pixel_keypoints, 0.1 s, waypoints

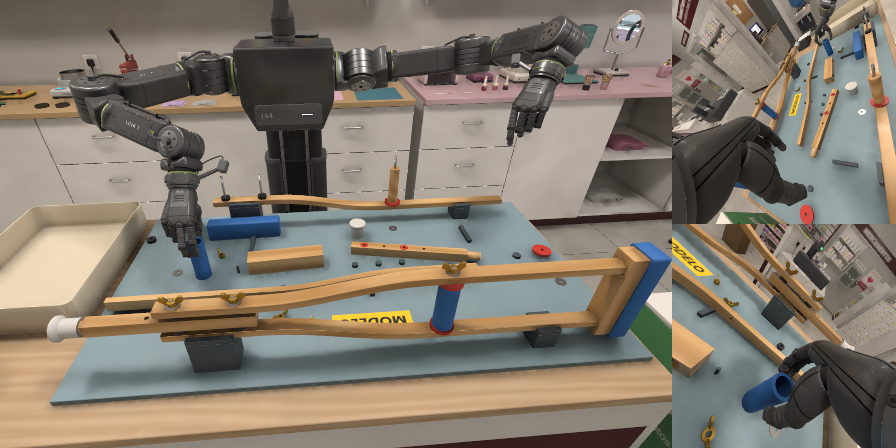R -289 41 766, 1 83 56, 7 56 -83, 45, tips 12 10 104, 20 68 105, 5 68 105, -8 34 55, -18 33 50. L 382 -186 788, 1 83 55, 65 -42 63, 32, tips 13 -8 105, 13 -69 105, 5 -37 62, -8 -34 55, -18 -33 50. Base. Camera 551, -1 -83 -55

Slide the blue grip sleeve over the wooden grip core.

R346452498362516492357540506t500509500i500492500m500492500l500500500 L693280501682363503672374498t500500500i500501500m500500500r500500500l500501499 B500500500
